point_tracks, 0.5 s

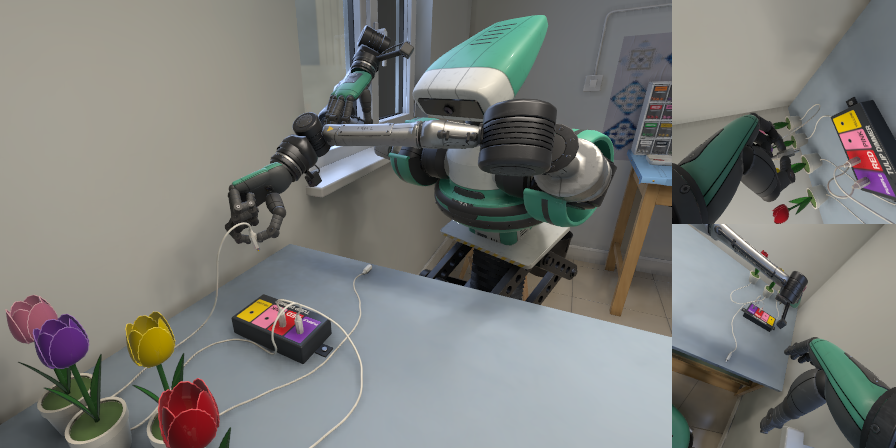R 46 -218 834, 6 92 39, -64 33 -69, 96, tips 15 -12 123, 21 106 124, 4 106 125, -13 107 122, -28 104 102. L -137 33 573, 4 90 -43, 99 -10 -12, 1, tips 18 -34 106, 19 -57 108, 7 -45 63, -10 -43 56, -22 -42 51. Base. Camera 420, -6 -92 -38
0: (352.4, 76.7, 0.787)
1: (368.6, 127.8, 0.874)
2: (338.9, 135.2, 0.794)
3: (0.015, -0.012, 0.123)
4: (0.021, 0.106, 0.124)
5: (0.004, 0.106, 0.125)
6: (-0.013, 0.107, 0.122)
7: (-0.028, 0.104, 0.102)
10: (255.8, 180.6, 0.625)
11: (257.5, 242.4, 0.572)
12: (245.0, 243.6, 0.574)
13: (0.018, -0.034, 0.106)
14: (0.019, -0.057, 0.108)
15: (0.007, -0.045, 0.063)
16: (-0.010, -0.043, 0.056)
17: (-0.022, -0.042, 0.051)
base: (0.000, 0.000, 0.000)

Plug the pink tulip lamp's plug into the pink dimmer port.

0: (352.4, 76.8, 0.787)
1: (368.6, 127.9, 0.874)
2: (339.0, 135.3, 0.794)
10: (264.8, 227.9, 0.659)
11: (264.5, 283.7, 0.582)
12: (252.5, 284.5, 0.583)
13: (0.019, -0.039, 0.104)
14: (0.019, -0.052, 0.105)
15: (0.007, -0.044, 0.063)
17: (-0.021, -0.042, 0.051)
